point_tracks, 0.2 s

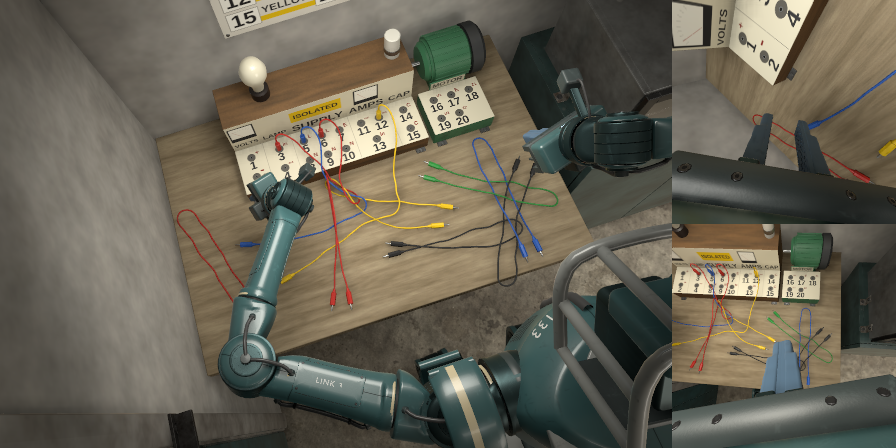R 317 -138 864, -17 -17 97, 83 -55 5, 0. L -163 -41 1152, -40 2 92, 49 85 20, 28. Base. Camera 2051, -8 -33 -94
0: (577.5, 138.7, 0.748)
1: (527.0, 140.4, 0.864)
2: (537.2, 133.6, 0.865)
10: (275.8, 200.6, 1.042)
11: (264.9, 213.4, 1.157)
12: (253.2, 194.3, 1.147)
base: (0.000, 0.000, 0.000)

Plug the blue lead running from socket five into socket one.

0: (577.5, 139.0, 0.748)
1: (527.0, 140.7, 0.864)
2: (537.3, 133.8, 0.865)
10: (273.9, 205.3, 1.056)
11: (254.8, 225.7, 1.158)
12: (249.2, 204.2, 1.159)
